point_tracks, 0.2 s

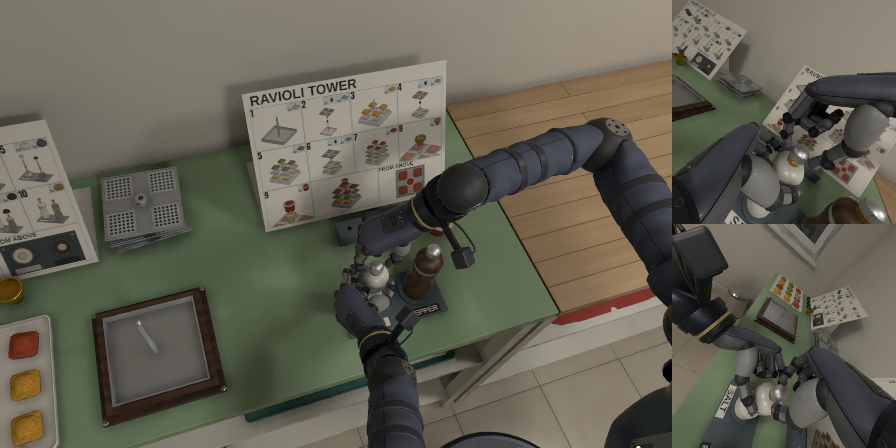R 70 71 937, -7 52 85, -99 8 -14, 17, tips 13 23 124, 18 67 125, 7 43 71, -10 40 64, -21 40 58. L 65 94 974, 37 -43 82, 89 42 -18, 31, tips 15 -14 124, 16 -75 125, 7 -45 63, -10 -43 56, -22 -42 51. Base. Camera 1015, 7 -52 -85
0: (385.9, 228.3, 0.835)
1: (385.7, 262.8, 0.939)
2: (364.9, 264.9, 0.934)
3: (0.013, 0.023, 0.124)
4: (0.018, 0.067, 0.125)
5: (0.007, 0.043, 0.071)
6: (-0.010, 0.040, 0.064)
7: (-0.021, 0.040, 0.058)
10: (348.1, 313.4, 0.875)
11: (384.2, 281.6, 0.969)
12: (358.5, 269.3, 0.978)
13: (0.015, -0.014, 0.124)
14: (0.016, -0.075, 0.125)
15: (0.007, -0.045, 0.063)
16: (-0.010, -0.043, 0.056)
17: (-0.022, -0.042, 0.051)
base: (0.000, 0.000, 0.000)

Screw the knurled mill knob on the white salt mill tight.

0: (385.9, 228.0, 0.835)
1: (383.2, 262.8, 0.939)
2: (367.4, 264.3, 0.935)
3: (-0.001, 0.030, 0.124)
4: (0.031, 0.060, 0.125)
10: (348.3, 313.5, 0.875)
11: (380.5, 279.8, 0.970)
12: (362.5, 271.2, 0.977)
13: (0.016, -0.032, 0.122)
14: (0.017, -0.057, 0.121)
15: (0.007, -0.045, 0.062)
16: (-0.011, -0.042, 0.056)
17: (-0.021, -0.041, 0.052)
